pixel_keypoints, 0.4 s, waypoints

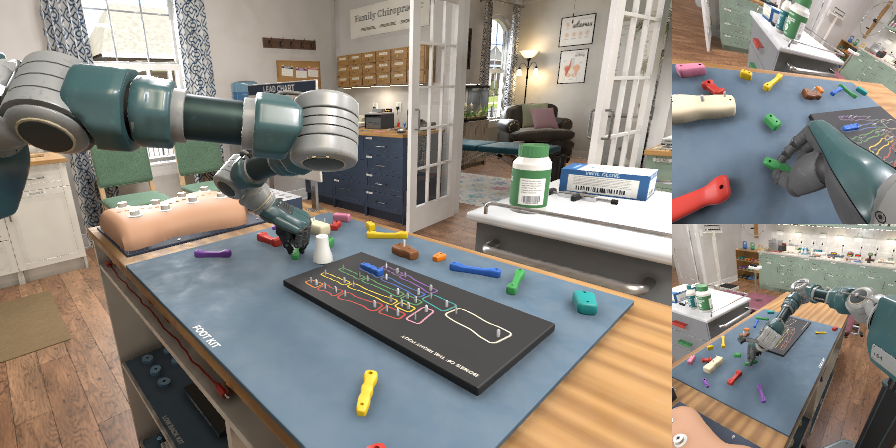R -90 57 957, 4 85 53, 100 -3 -4, 3, tips 15 33 125, 16 56 126, 7 45 63, -10 42 56, -22 41 51. Base. Camera 362, -4 -95 -30

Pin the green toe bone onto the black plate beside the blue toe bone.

R455453492458523492464522492t501513496i502488496m500500500r500500500l500500500 B500500500
